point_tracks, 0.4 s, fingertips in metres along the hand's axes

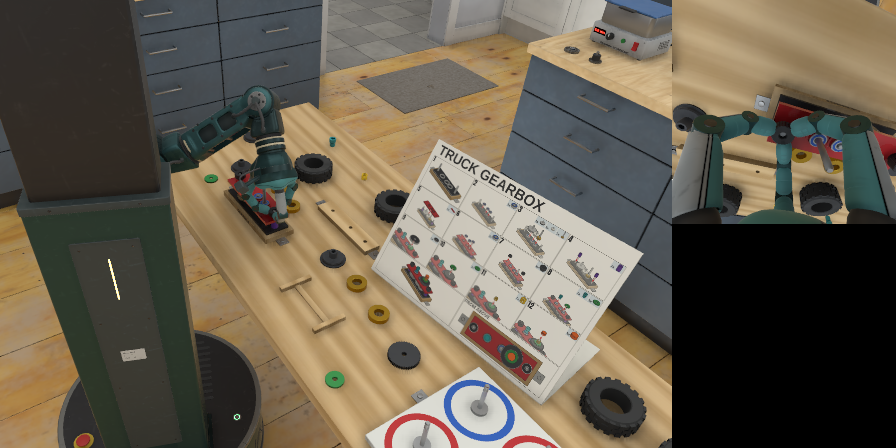R -134 -21 1266, -5 78 63, -37 -60 71, 19, tips 0 -19 136, 15 9 136, -15 9 136. Base. Camera 836, 5 -78 -63
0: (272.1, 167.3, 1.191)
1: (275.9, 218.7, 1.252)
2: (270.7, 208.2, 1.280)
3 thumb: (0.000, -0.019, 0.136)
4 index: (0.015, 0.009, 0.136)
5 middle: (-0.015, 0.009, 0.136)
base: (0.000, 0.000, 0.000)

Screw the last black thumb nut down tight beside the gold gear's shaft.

0: (271.8, 167.2, 1.190)
1: (278.7, 218.5, 1.253)
2: (267.2, 208.2, 1.279)
3 thumb: (0.000, -0.022, 0.136)
4 index: (0.018, 0.010, 0.136)
5 middle: (-0.018, 0.010, 0.136)
